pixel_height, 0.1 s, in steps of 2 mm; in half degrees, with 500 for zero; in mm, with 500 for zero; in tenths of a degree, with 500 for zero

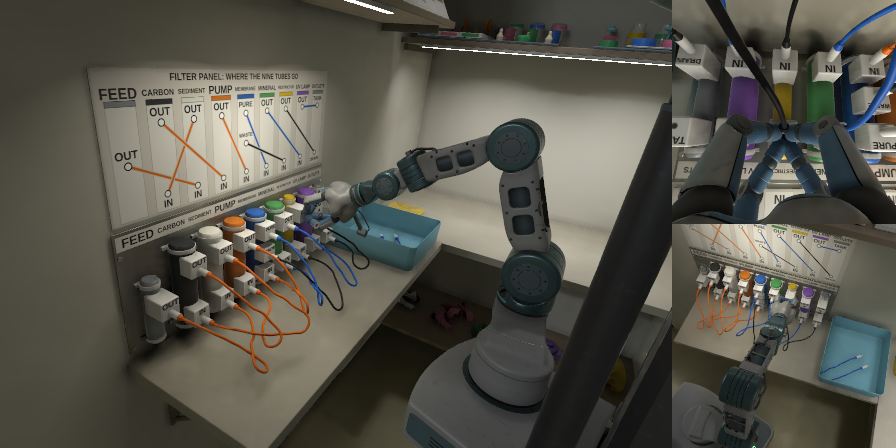R -40 415 1013, -75 52 41, -66 -58 -47, 6, tips 0 -16 154, 15 0 154, 0 9 151, -7 0 150. Base. Camera 1472, 3 40 92, 100 -8 0

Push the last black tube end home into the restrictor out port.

R310212530500500500494t500513494i478500487m500485491r514500491 B500500500
